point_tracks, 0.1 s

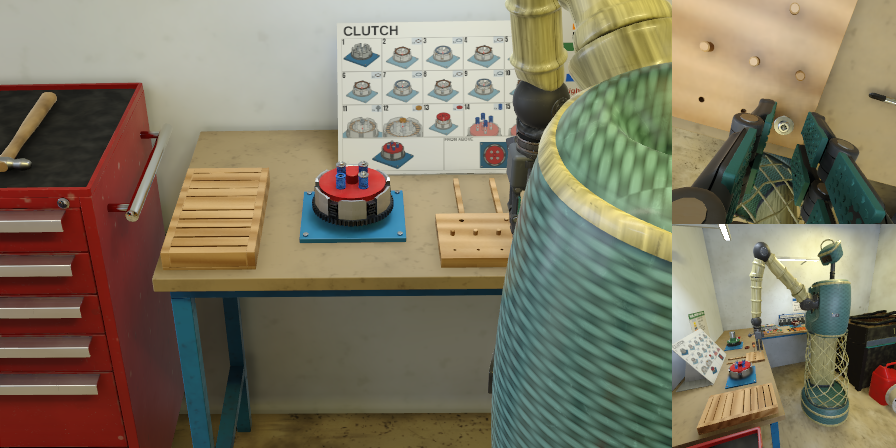R 322 6 1549, 2 86 52, 100 -1 -3, 25. Base. Camera 895, -3 -85 -53
0: (533.6, 163.1, 1.487)
1: (513.4, 226.6, 1.550)
2: (540.5, 226.5, 1.548)
base: (0.000, 0.000, 0.000)

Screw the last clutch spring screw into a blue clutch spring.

0: (532.9, 166.8, 1.489)
1: (512.7, 230.0, 1.552)
2: (539.9, 229.8, 1.551)
base: (0.000, 0.000, -0.001)
